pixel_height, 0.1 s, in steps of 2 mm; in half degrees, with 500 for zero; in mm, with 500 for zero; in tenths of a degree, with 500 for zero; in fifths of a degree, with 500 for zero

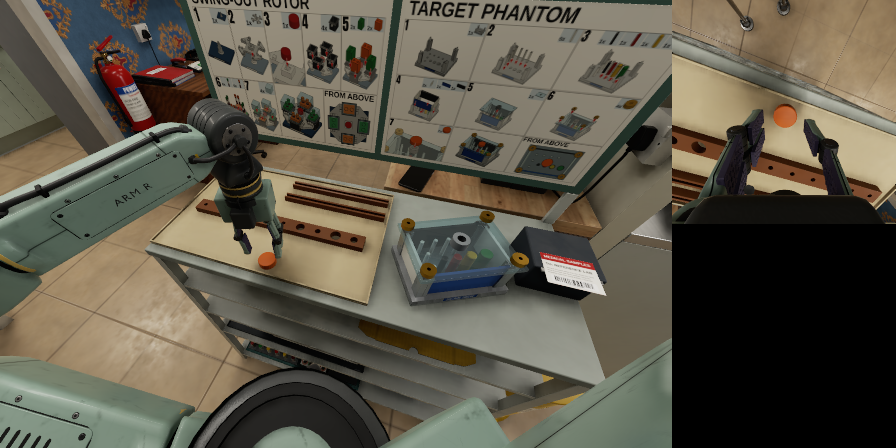R -150 414 326, 0 100 0, -100 0 -5, 51. Base. Head -23 47. Camera 1346, 0 73 68, 100 0 0

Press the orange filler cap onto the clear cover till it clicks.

R262249459501500500500 B500500500
